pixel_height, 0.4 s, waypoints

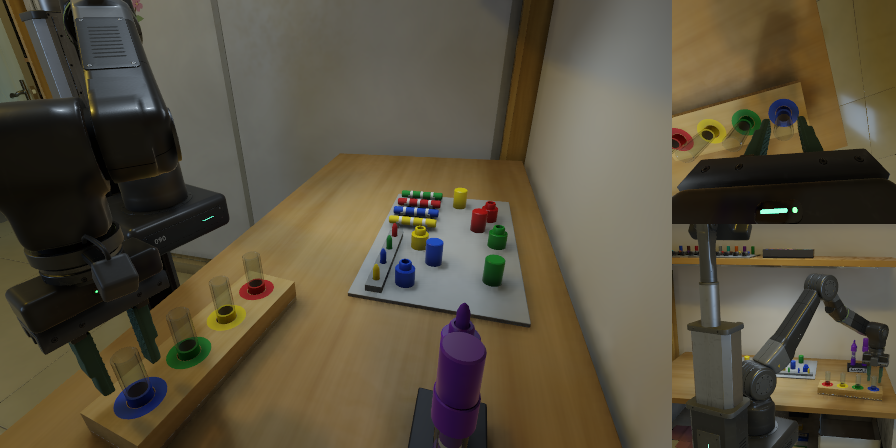R -232 285 274, 0 100 0, -58 0 -81, 38. Base. Camera 370, -2 44 90, 100 5 0

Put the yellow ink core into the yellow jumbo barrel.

R125331122500500499496 B500500500
